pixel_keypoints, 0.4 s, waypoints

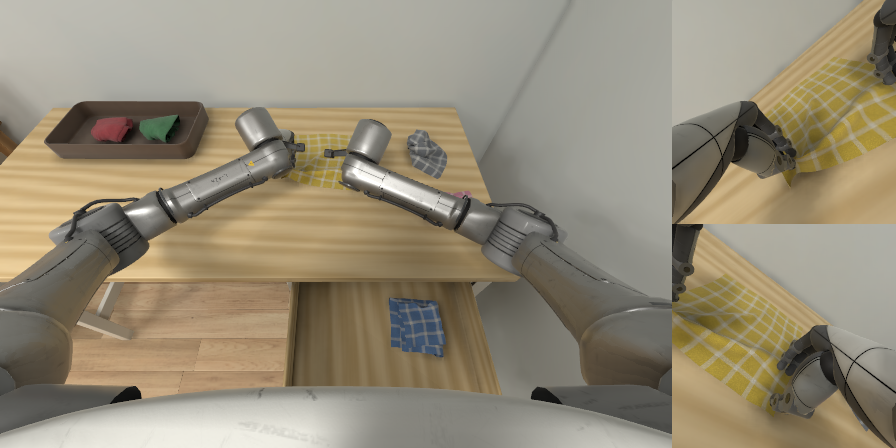R 61 -147 823, 0 56 83, 8 -82 56, 37, tips 14 24 134, 25 77 136, 6 77 135, -11 77 132. L -137 -172 827, 0 55 83, -10 83 -55, 0, tips 17 -42 135, 25 -55 136, 7 -55 136, -12 -51 132. Base. Head 0 56. Camera 1459, 0 -56 -83

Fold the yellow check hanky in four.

R522380516519441512520416517t500500501i500500500m500500500r500500500 L446360500452414500453407500t501482493i497511496m499505497r500500500 B500500500
